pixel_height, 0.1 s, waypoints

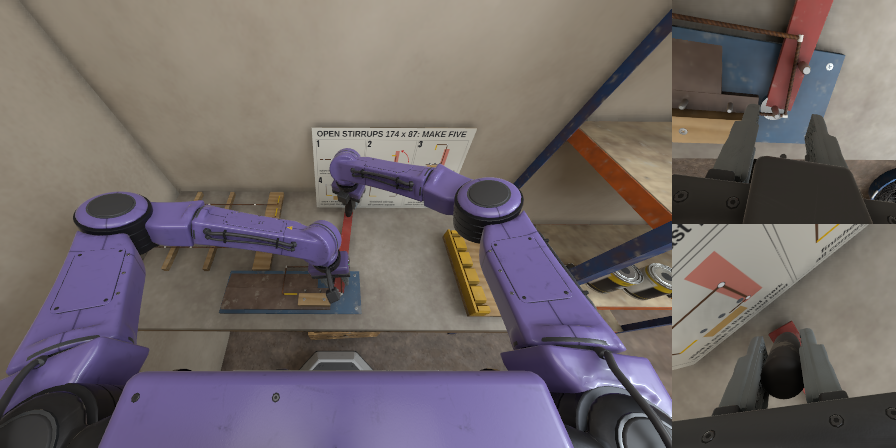R 51 601 511, 11 97 22, 89 0 -47, 30. L 3 604 231, 18 98 -1, 98 -18 0, 44. Base. Head 0 55. Camera 681, 0 82 57, 100 0 0

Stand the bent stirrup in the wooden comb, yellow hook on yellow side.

R384213080493537505497 L337279078501502501500 B500500498 E500499
